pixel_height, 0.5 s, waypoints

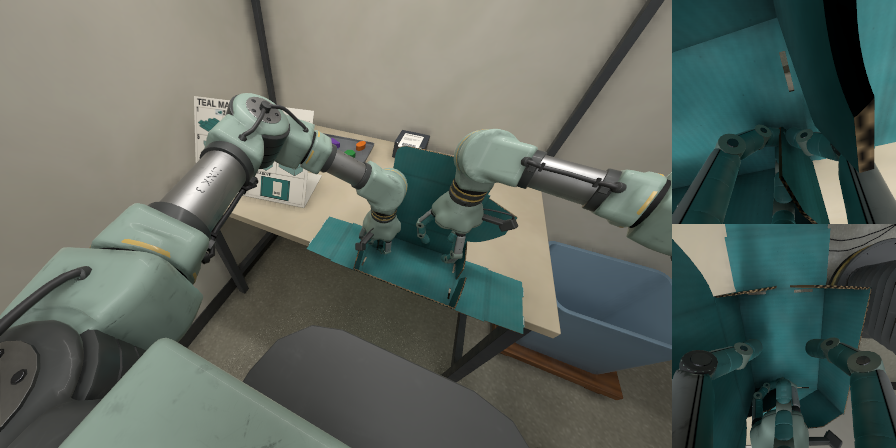R 241 459 368, 2 100 4, -85 4 -52, 52, tips 0 -34 147, 29 17 147, -29 17 147. L 122 577 460, 7 99 15, -98 4 19, 0, tips 0 10 142, 6 -3 143, -4 -3 142. Base. Camera 591, 0 73 68, 100 0 0

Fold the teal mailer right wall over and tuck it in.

R471204262513530497501t500500500i500500500m500500500 L377246007499501501508t500487493i479512483m518511486 B500500500
